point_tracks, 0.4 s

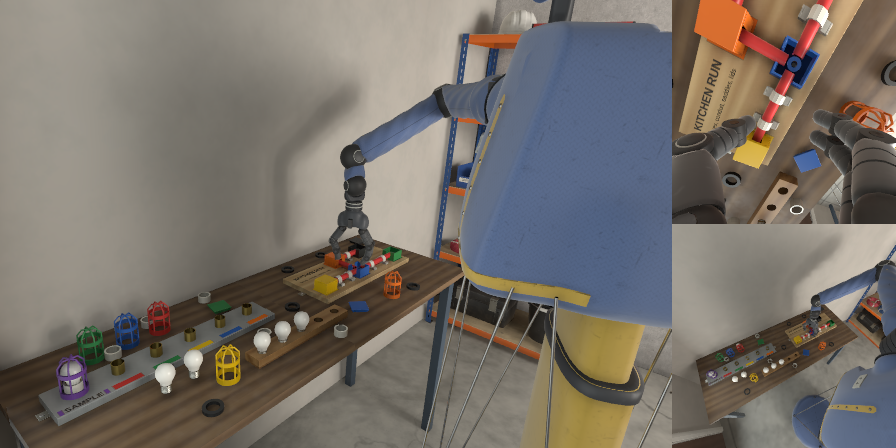R 55 117 1617, -4 95 32, 96 13 -26, 74, tips 0 -50 177, 15 47 178, -15 47 178. Base. Camera 744, 5 -95 -32
0: (351.9, 223.8, 1.579)
1: (337.6, 253.5, 1.629)
2: (362.9, 257.3, 1.604)
3: (0.000, -0.050, 0.177)
4: (0.015, 0.047, 0.178)
5: (-0.015, 0.047, 0.178)
base: (0.000, 0.000, 0.000)

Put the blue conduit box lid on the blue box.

0: (356.9, 233.4, 1.501)
1: (345.7, 261.7, 1.573)
2: (364.1, 271.1, 1.504)
